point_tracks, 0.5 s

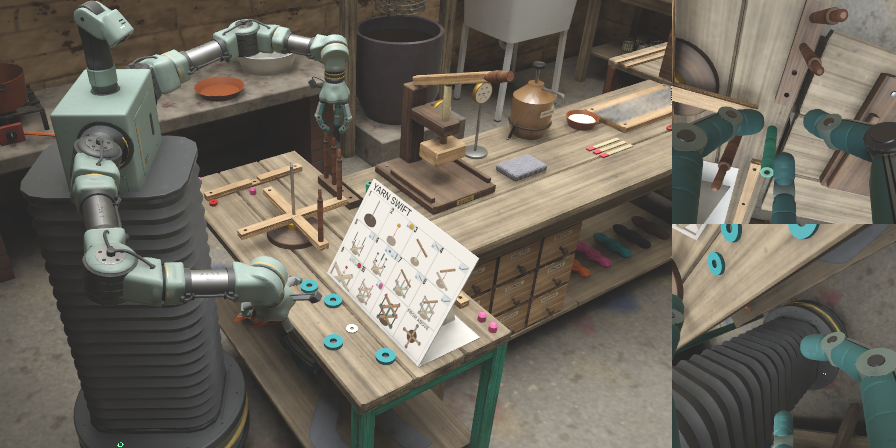R -127 197 1530, 5 37 93, -48 82 -30, 102, tips 0 -85 146, 20 12 147, -60 34 147. L -3 -300 2109, 1 83 55, 19 -54 82, 35, tips 0 26 147, 22 -13 146, -22 -13 147. Base. Camera 1959, -1 -83 -56
0: (271.0, 296.8, 1.419)
1: (291.9, 288.1, 1.549)
2: (264.0, 335.2, 1.512)
3: (0.000, -0.085, 0.146)
4: (0.020, 0.012, 0.147)
5: (-0.060, 0.034, 0.147)
10: (333.6, 88.4, 2.042)
11: (335.6, 121.4, 2.131)
12: (332.2, 129.1, 2.086)
13: (0.000, 0.026, 0.147)
14: (0.022, -0.013, 0.146)
15: (-0.022, -0.013, 0.147)
base: (0.000, 0.000, 0.000)

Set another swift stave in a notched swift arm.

0: (271.1, 296.8, 1.419)
1: (291.9, 288.1, 1.549)
2: (264.0, 335.2, 1.512)
10: (332.5, 99.8, 2.115)
11: (334.8, 131.0, 2.205)
12: (330.7, 138.8, 2.160)
13: (0.000, 0.026, 0.146)
15: (-0.023, -0.013, 0.146)
